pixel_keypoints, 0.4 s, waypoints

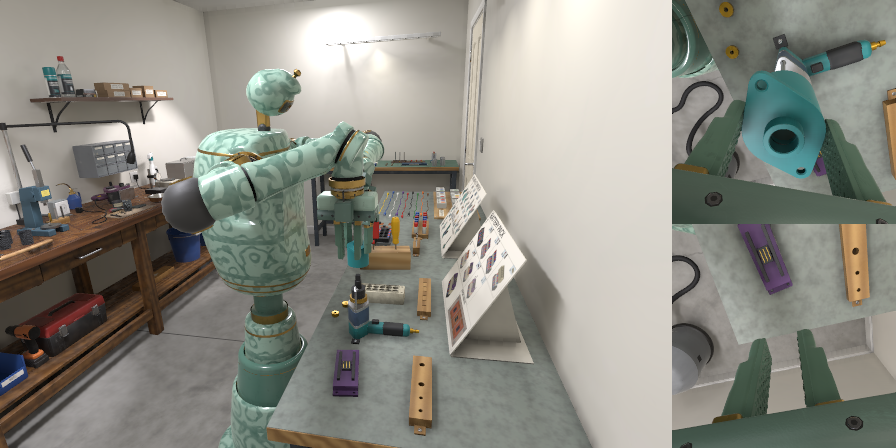R 27 57 789, 4 95 30, 97 3 -23, 22. L 59 59 1055, 4 95 30, 71 18 -68, 58. Base. Camera 613, -4 -95 -29

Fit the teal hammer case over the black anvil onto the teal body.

R510454500 L519474479529545481511536478 B500500500
